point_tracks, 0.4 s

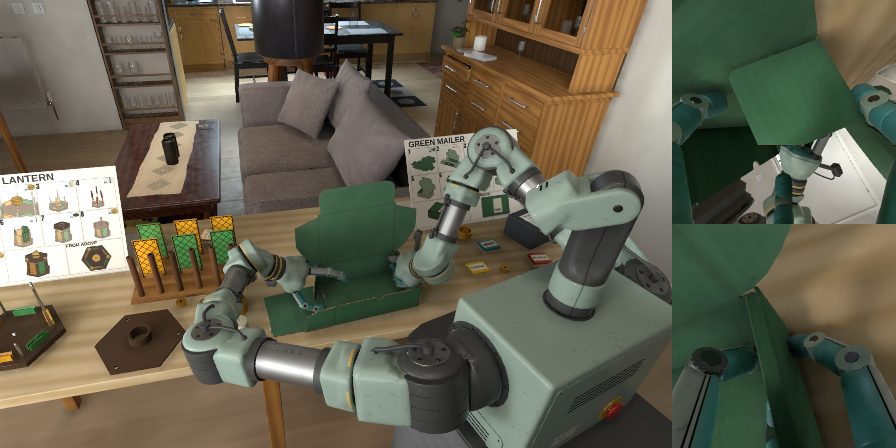R 178 135 1199, -20 19 96, 76 65 3, 7, tips 0 -13 145, 14 3 145, -6 -4 144. L -24 158 1106, 76 33 57, -31 -58 75, 110, tips 0 67 146, 49 -32 147, -54 -32 147. Base. Camera 1605, 1 -83 -56
0: (414.0, 267.0, 1.084)
1: (394.3, 267.6, 1.199)
2: (401.4, 273.7, 1.199)
3: (0.000, -0.013, 0.145)
4: (0.014, 0.003, 0.145)
5: (-0.006, -0.004, 0.144)
10: (288.4, 271.3, 1.038)
11: (319.0, 267.1, 1.154)
12: (333.7, 301.2, 1.057)
13: (0.000, 0.067, 0.146)
14: (0.049, -0.032, 0.147)
15: (-0.054, -0.032, 0.147)
base: (0.000, 0.000, 0.000)

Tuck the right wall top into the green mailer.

0: (413.0, 266.8, 1.088)
1: (394.4, 268.2, 1.203)
2: (399.7, 272.8, 1.203)
3: (0.000, -0.004, 0.140)
4: (-0.004, -0.002, 0.136)
5: (0.009, -0.006, 0.135)
10: (287.5, 271.4, 1.042)
11: (317.4, 265.4, 1.165)
12: (333.8, 303.2, 1.055)
13: (0.000, 0.049, 0.147)
14: (0.093, -0.032, 0.134)
15: (-0.055, -0.032, 0.147)
base: (0.000, 0.000, 0.001)
